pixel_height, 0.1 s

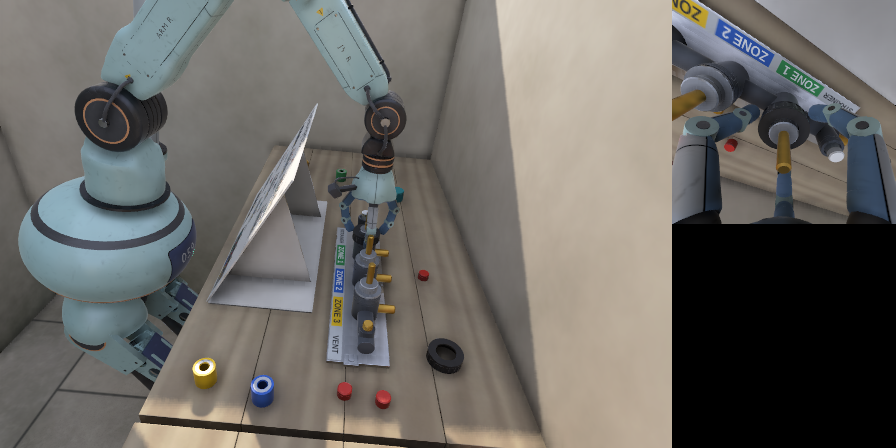R 103 450 692, 0 100 0, 4 0 100, 63, tips 0 -39 147, 35 20 146, -34 20 146. Base. Camera 521, 4 53 85, 100 -8 0

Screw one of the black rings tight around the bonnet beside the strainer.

R366231071500471499501t500500500i500500500m501499500
